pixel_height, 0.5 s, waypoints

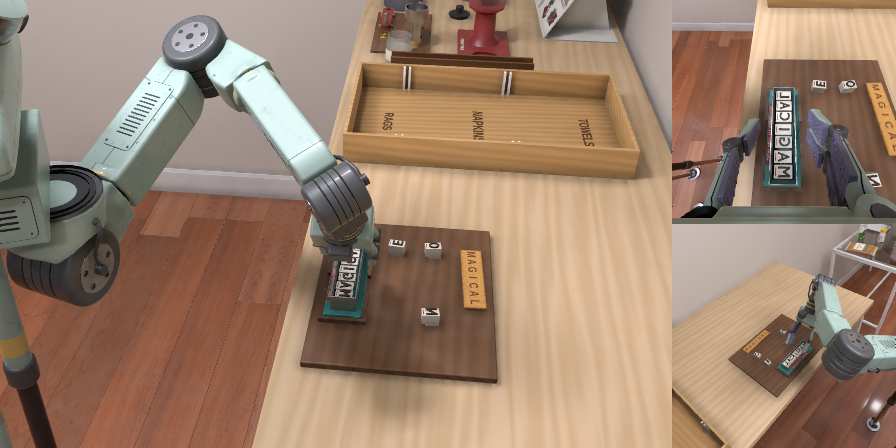R 19 756 1022, 7 78 62, 99 0 -12, 60. Base. Camera 852, 0 57 82, 100 0 0

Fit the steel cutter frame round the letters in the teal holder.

R347215160500500500500
